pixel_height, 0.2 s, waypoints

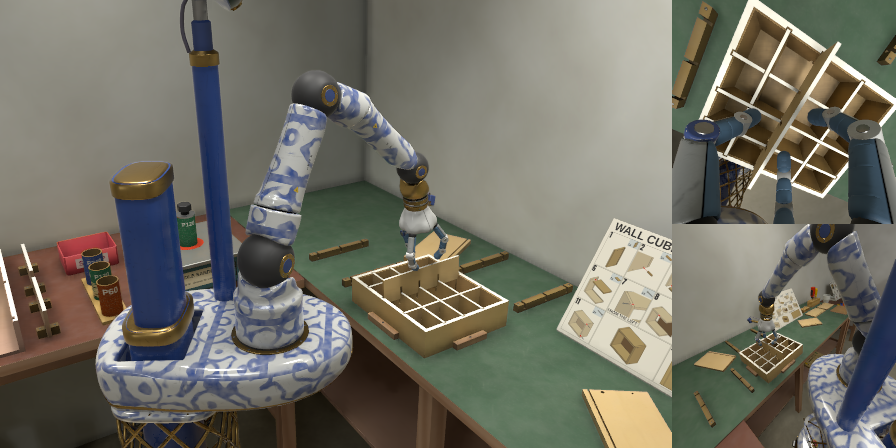R 210 691 1394, 14 98 13, 53 4 -85, 62, tips 0 -38 147, 33 19 146, -35 20 145. Base. Camera 838, 0 40 92, 100 1 0

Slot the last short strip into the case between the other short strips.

R419252152493500513526t500484500i512507501m489506501 B500500500
